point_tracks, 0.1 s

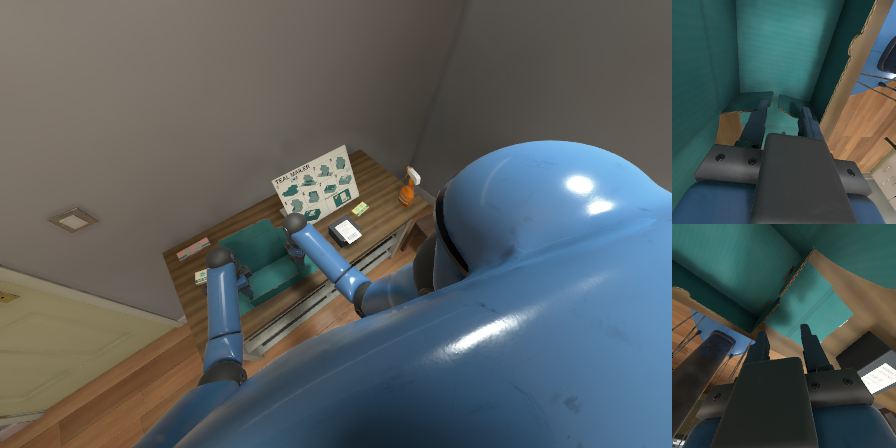R -132 128 882, -2 57 82, 15 -81 56, 46. L -335 236 840, 2 59 81, 53 68 -51, 45. Base. Camera 908, 0 -55 -84
0: (297.9, 240.2, 0.783)
1: (299.5, 263.2, 0.863)
2: (303.4, 248.2, 0.900)
10: (233.2, 272.7, 0.743)
11: (248.6, 293.1, 0.823)
12: (242.9, 278.8, 0.856)
base: (0.000, 0.000, 0.000)

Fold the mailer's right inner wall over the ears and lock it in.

0: (303.3, 236.6, 0.798)
1: (302.9, 259.5, 0.878)
2: (309.1, 245.4, 0.914)
10: (234.8, 273.9, 0.754)
11: (250.2, 293.7, 0.835)
12: (244.4, 279.5, 0.868)
base: (0.000, 0.000, 0.001)
